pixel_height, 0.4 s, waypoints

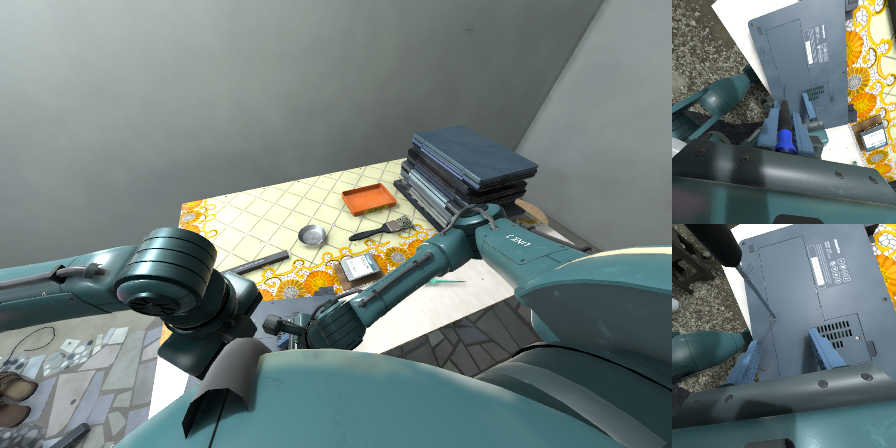R -111 533 129, -57 82 -5, -10 -1 99, 66. L -148 382 116, 0 100 0, 39 0 92, 17. Base. Head -20 45. Camera 573, 0 71 71, 100 0 0

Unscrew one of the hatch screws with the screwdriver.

R281362038501500500499 L238347191500577500483 B500500500
